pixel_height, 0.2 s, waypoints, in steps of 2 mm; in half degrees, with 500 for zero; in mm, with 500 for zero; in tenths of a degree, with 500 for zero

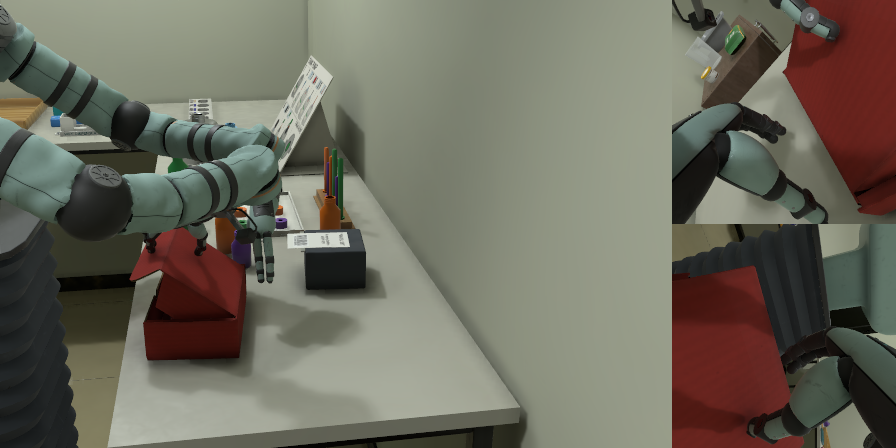R -258 465 1169, -24 85 47, -97 -18 -17, 60, tips 12 3 104, 18 76 105, 4 75 106. L -127 519 1228, -1 100 1, -20 -1 98, 80, tips 12 7 104, 18 -85 106, 3 -85 105. Base. Camera 1383, 0 34 94, 100 0 0

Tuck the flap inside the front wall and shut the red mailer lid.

R174247459500500500499t501500500i500500500m500500500 L259281424499500499499t500500500i500500500m500500500 B500500500
